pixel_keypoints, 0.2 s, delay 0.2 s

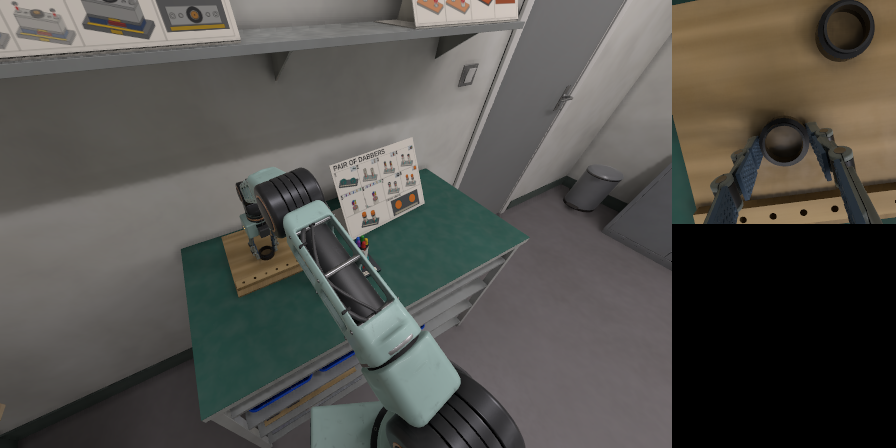R -256 94 917, -6 67 74, 83 -38 41, 56. Base. Camera 736, 0 -72 -69

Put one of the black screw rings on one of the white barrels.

R426495473423535477440523474
